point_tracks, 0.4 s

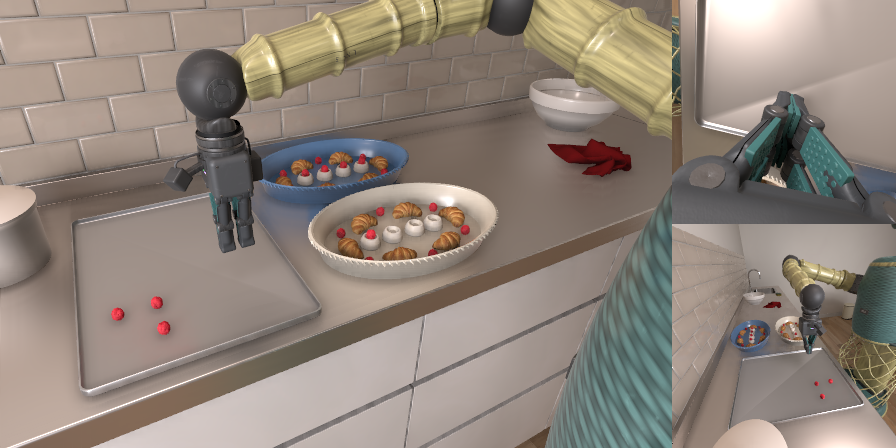R -153 21 690, 1 85 53, -46 -47 76, 0. Base. Camera 475, 1 -85 -53
0: (224.0, 165.0, 0.627)
1: (237.0, 240.0, 0.683)
2: (233.2, 233.6, 0.698)
base: (0.000, 0.000, 0.000)

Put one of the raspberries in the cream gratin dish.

0: (147.9, 180.9, 0.590)
1: (169.0, 263.4, 0.636)
2: (163.7, 247.2, 0.670)
